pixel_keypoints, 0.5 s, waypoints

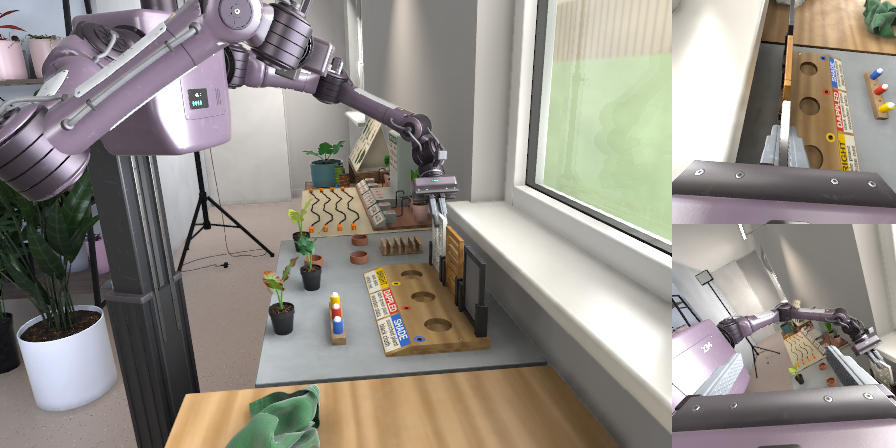R -55 -288 804, 8 -23 97, 94 34 1, 110. L 263 -5 1180, 7 90 -43, -100 7 -3, 9. Base. Camera 522, -5 -95 -30

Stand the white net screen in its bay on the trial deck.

R456235500432230500503268500 L595438502599500502607500502 B500500500
